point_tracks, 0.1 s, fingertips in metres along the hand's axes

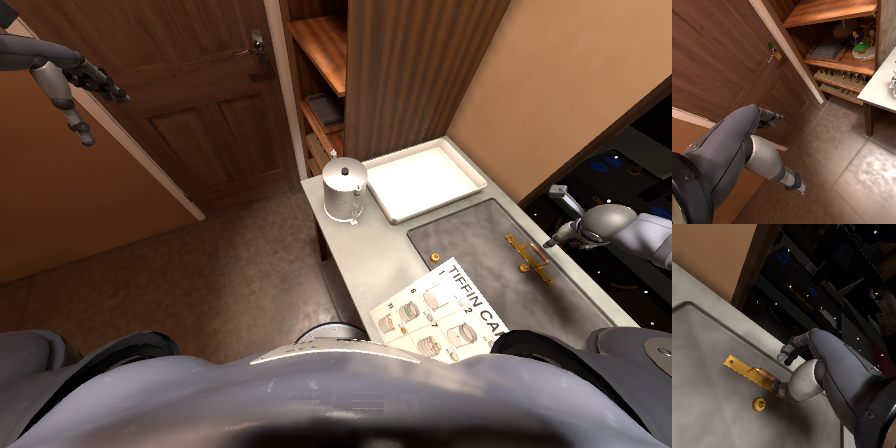R 610 48 626, 0 51 86, 91 -36 21, 30, tips 15 24 124, 23 69 125, 6 70 125, -10 40 66, -21 39 59. L -403 -189 391, 0 51 86, 1 86 -51, 96, tips 15 12 123, 21 -106 124, 4 -106 125, -13 -107 122, -28 -104 102. Base. Camera 1484, 0 -51 -86
0: (596.5, 217.6, 0.523)
1: (546.9, 243.7, 0.621)
2: (559.6, 237.0, 0.632)
3 thumb: (0.015, 0.024, 0.124)
4 index: (0.023, 0.069, 0.125)
5 middle: (0.006, 0.070, 0.125)
6 ring: (-0.010, 0.040, 0.066)
7 little: (-0.021, 0.039, 0.059)
10: (20.8, 28.6, 0.287)
11: (85.5, 137.1, 0.361)
12: (120.0, 95.8, 0.420)
13 thumb: (0.015, 0.012, 0.123)
14 index: (0.021, -0.106, 0.124)
15 middle: (0.004, -0.106, 0.125)
16 ring: (-0.013, -0.107, 0.122)
17 little: (-0.028, -0.104, 0.102)
base: (0.000, 0.000, 0.000)

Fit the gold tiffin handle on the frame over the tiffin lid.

0: (589.1, 225.4, 0.543)
1: (542.2, 249.5, 0.641)
2: (554.7, 242.9, 0.651)
6 ring: (-0.010, 0.040, 0.065)
7 little: (-0.022, 0.039, 0.059)
10: (21.4, 28.8, 0.288)
11: (85.7, 137.1, 0.362)
12: (120.2, 95.8, 0.421)
